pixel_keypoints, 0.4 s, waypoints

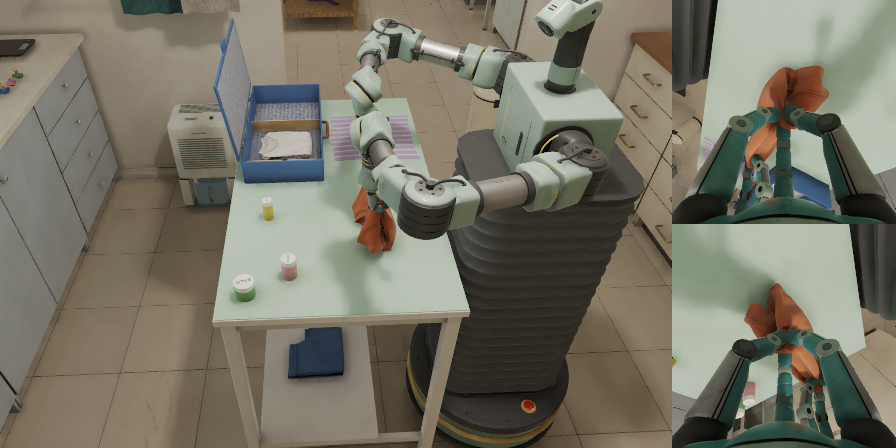R 107 -132 1447, 17 81 56, 51 41 -75, 6, tips 0 -5 148, 8 8 149, -14 10 145. L 113 -46 1352, 15 65 74, -44 72 -54, 7, tips 0 8 147, 6 -8 148, -13 -8 146. Base. Camera 1855, -1 -75 -66

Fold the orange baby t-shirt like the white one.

R515382514520438511523441515t500510494i487489491m506495497 L519437515525490515528482512t500491495i488511492m508506496 B500500500
